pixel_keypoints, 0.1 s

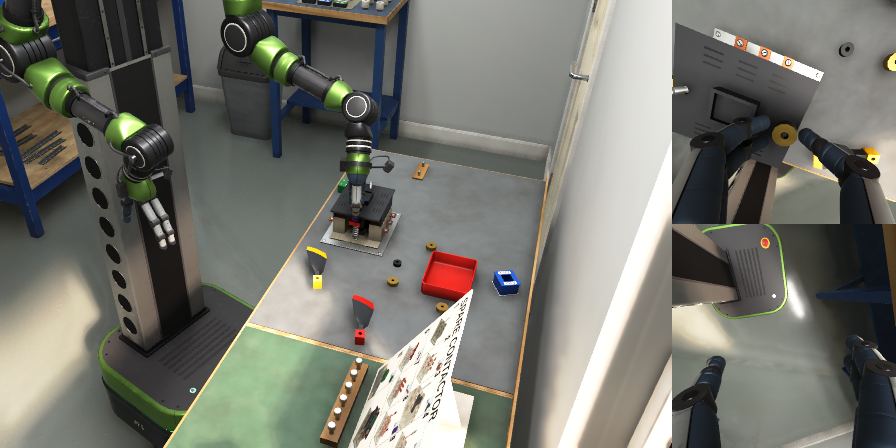R -424 10 1416, 1 83 55, 77 35 -53, 126, tips 0 -75 146, 12 74 147, -12 74 147. L 50 -47 1556, -1 78 63, -6 63 -77, 31, tips 0 25 146, 12 -24 147, -12 -23 147. Base. Camera 1732, 2 -81 -58

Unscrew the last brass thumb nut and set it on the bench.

R301436500i500500500m500500500 L520408500512479501527462498t500500500i500500500m500500500 B500500500
